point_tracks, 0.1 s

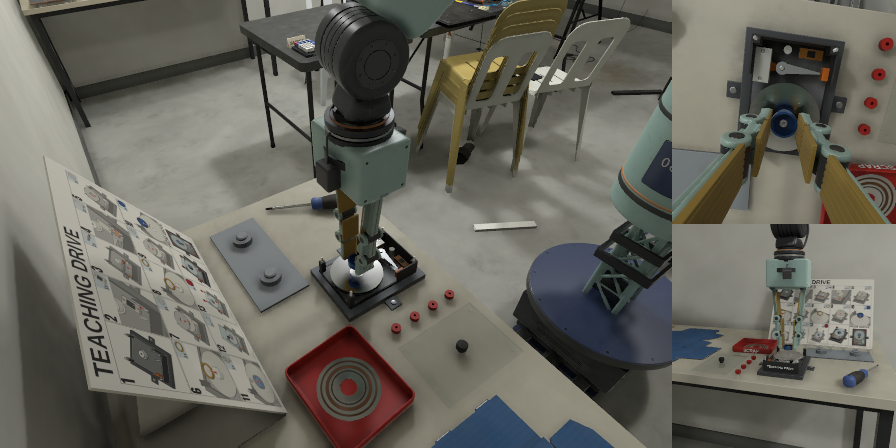R 36 50 683, 3 73 69, 55 56 -62, 31. Base. Camera 1360, -3 -73 -68
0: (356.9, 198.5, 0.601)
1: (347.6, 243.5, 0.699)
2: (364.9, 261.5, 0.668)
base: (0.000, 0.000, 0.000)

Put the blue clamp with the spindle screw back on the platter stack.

0: (357.1, 202.4, 0.608)
1: (349.4, 248.5, 0.703)
2: (363.5, 263.1, 0.677)
